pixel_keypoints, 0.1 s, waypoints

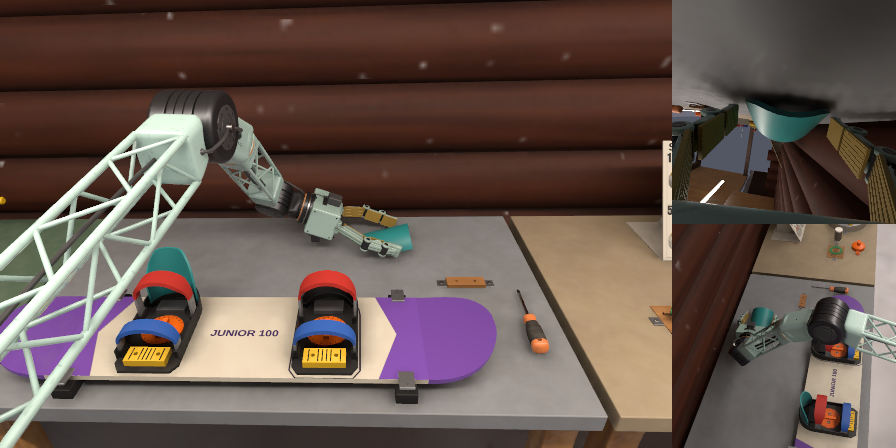R 157 32 1300, 95 29 14, 3 -51 86, 135. Camera 717, -3 -86 -51

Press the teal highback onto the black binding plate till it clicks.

R515495499557533513554498488
